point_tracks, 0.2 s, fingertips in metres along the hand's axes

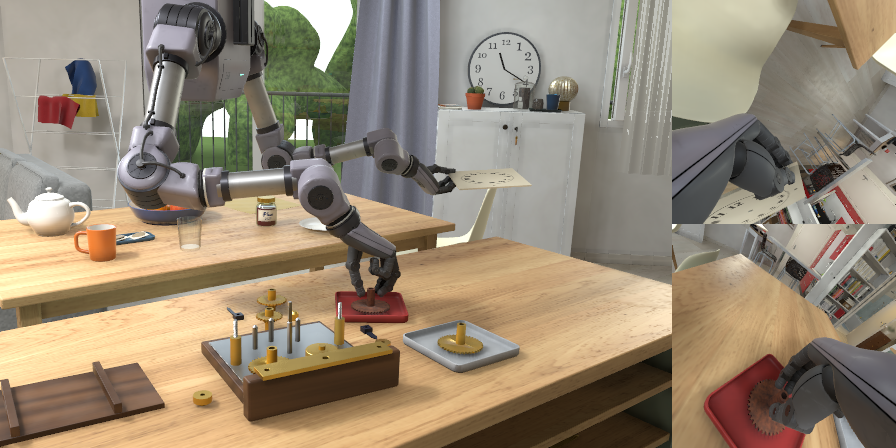R 65 121 1257, -1 97 24, 95 -7 30, 20, tips 15 29 125, 22 63 125, 5 64 125, -12 42 57, -28 39 53. L 335 -144 1941, 91 -28 30, -18 -93 -31, 0, tips 15 -40 124, 21 -52 125, 5 -53 125, -11 -54 121, -29 -53 108. Base. Camera 1301, 2 -97 -23
0: (371.1, 225.4, 1.228)
1: (359.7, 288.6, 1.251)
2: (379.6, 286.6, 1.263)
3 thumb: (0.015, 0.029, 0.125)
4 index: (0.022, 0.063, 0.125)
5 middle: (0.005, 0.064, 0.125)
6 ring: (-0.012, 0.042, 0.057)
7 little: (-0.028, 0.039, 0.053)
10: (414.5, 184.0, 1.905)
11: (450.5, 169.8, 1.938)
12: (451.4, 176.4, 1.944)
13 thumb: (0.015, -0.040, 0.124)
14 index: (0.021, -0.052, 0.125)
15 middle: (0.005, -0.053, 0.125)
16 ring: (-0.011, -0.054, 0.121)
17 little: (-0.029, -0.053, 0.108)
base: (0.000, 0.000, 0.000)

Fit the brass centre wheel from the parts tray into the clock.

0: (371.8, 218.1, 1.224)
1: (359.0, 281.9, 1.246)
2: (381.8, 279.6, 1.260)
3 thumb: (0.015, 0.027, 0.125)
4 index: (0.022, 0.068, 0.125)
5 middle: (0.005, 0.067, 0.125)
6 ring: (-0.012, 0.041, 0.063)
7 little: (-0.028, 0.038, 0.057)
10: (414.6, 183.9, 1.905)
11: (450.6, 169.6, 1.938)
12: (451.5, 176.2, 1.944)
13 thumb: (0.027, -0.089, 0.087)
14 index: (0.018, -0.023, 0.108)
15 middle: (0.005, -0.040, 0.118)
16 ring: (-0.011, -0.049, 0.119)
17 little: (-0.030, -0.052, 0.108)
